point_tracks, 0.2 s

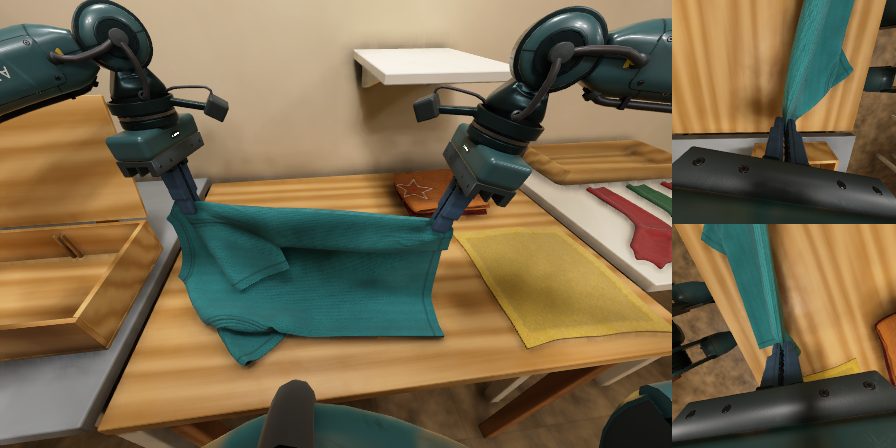R 150 -4 369, -23 74 63, 9 -63 77, 3. L -226 -31 399, 6 80 59, -9 60 -80, 4. Base. Head -8 40. Camera 1187, 0 -77 -64
0: (491.6, 141.7, 0.293)
1: (441.8, 225.6, 0.360)
2: (438.1, 215.4, 0.378)
10: (152.0, 123.5, 0.328)
11: (185.1, 207.6, 0.390)
12: (193.5, 199.3, 0.409)
base: (0.000, 0.000, 0.000)
head: (-0.139, 0.700)

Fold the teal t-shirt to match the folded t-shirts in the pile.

0: (478.4, 147.8, 0.316)
1: (433.6, 224.7, 0.384)
2: (431.0, 216.5, 0.400)
10: (163.6, 129.9, 0.352)
11: (193.1, 207.7, 0.415)
12: (199.5, 201.1, 0.431)
head: (-0.137, 0.702)
